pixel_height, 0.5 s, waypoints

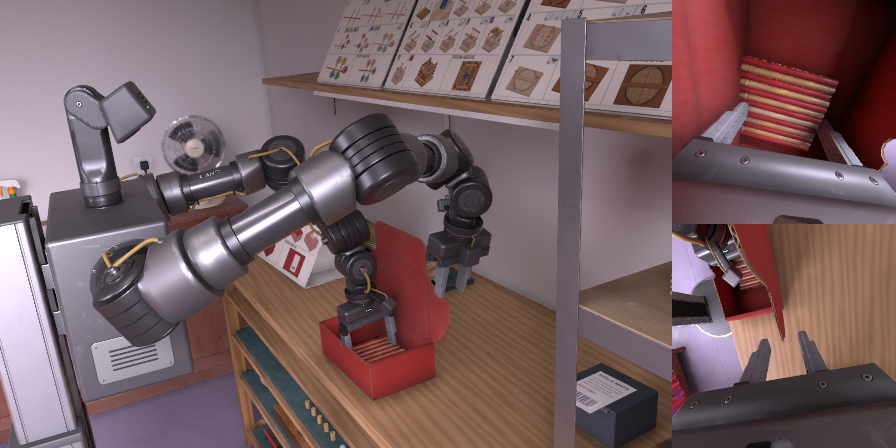R 174 496 1108, -15 96 24, 89 3 46, 40. L 17 693 1255, 10 99 5, -89 11 -45, 96. Base. Camera 720, -3 30 95, 100 9 0

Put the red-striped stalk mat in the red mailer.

R449285224 L369330068500500500484 B500500500
